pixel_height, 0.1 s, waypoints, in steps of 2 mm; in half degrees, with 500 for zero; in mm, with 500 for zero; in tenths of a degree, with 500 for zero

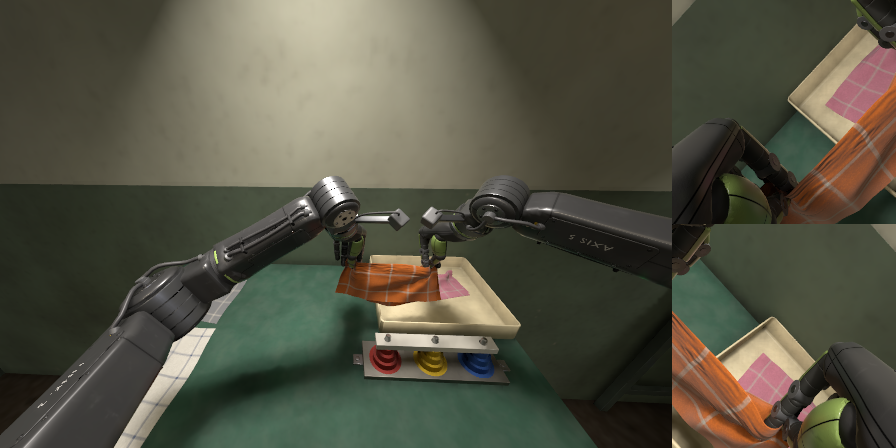R 214 317 428, -1 100 0, -22 0 97, 0, tips 7 50 118, 21 43 123, 4 63 125, -13 47 122, -28 85 110. L 43 319 431, 1 100 0, -29 0 -96, 0, tips 10 -49 119, 22 -50 126, 4 -67 123, -13 -52 122, -28 -54 109. Base. Camera 1307, 0 44 90, 100 0 0

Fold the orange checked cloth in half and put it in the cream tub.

R427265495500500500500t512522488i497483491m501489495r500501500 L354265494500500500500t510476486i497523488m500503499r500500500l500499500 B523424503
